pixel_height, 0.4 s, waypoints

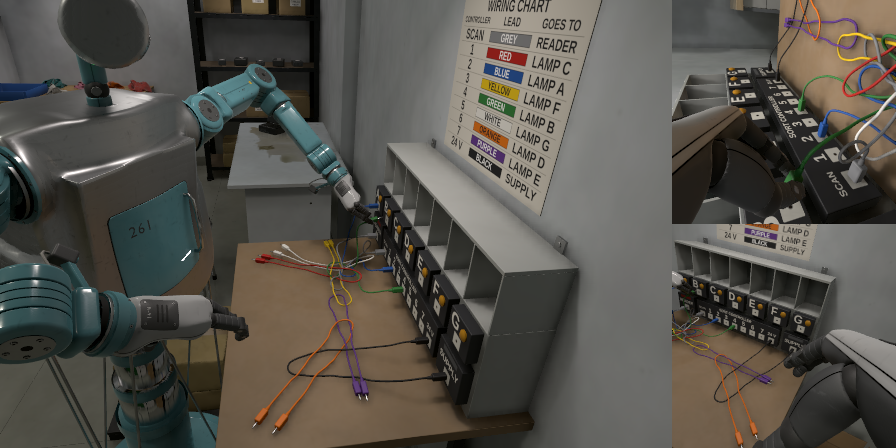R -180 397 430, -6 85 52, 97 -8 24, 96, tips 15 -12 123, 21 106 124, 4 106 125. L 112 533 1072, 70 71 11, -16 1 99, 1, tips 15 -36 124, 16 -59 126, 7 -45 62. Base. Camera 692, 1 46 89, 100 -3 0

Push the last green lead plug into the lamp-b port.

R193335295t500500500 L369217161498499517499t500494498i501507497m500500501 B500500500
